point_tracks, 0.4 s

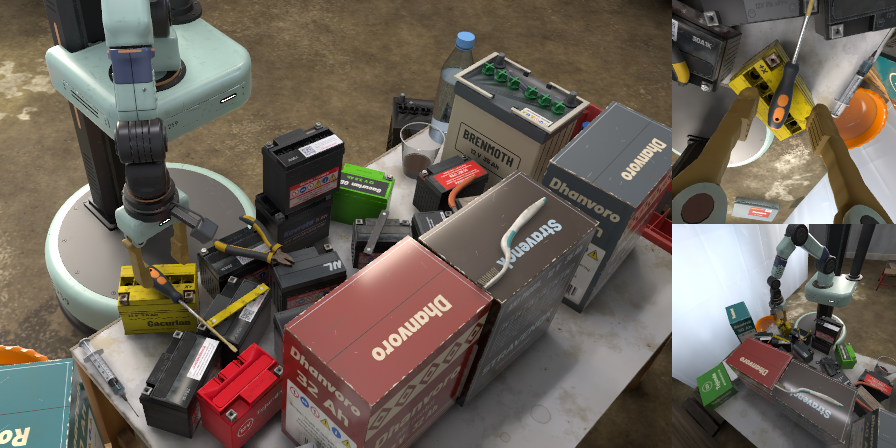R -245 56 993, -7 69 72, -67 50 -54, 47. Camera 915, 7 -69 -72
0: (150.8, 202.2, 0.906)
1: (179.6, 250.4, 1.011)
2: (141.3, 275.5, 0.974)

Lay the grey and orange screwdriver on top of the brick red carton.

0: (154.4, 225.8, 0.939)
1: (180.6, 271.5, 1.042)
2: (146.3, 294.6, 1.008)
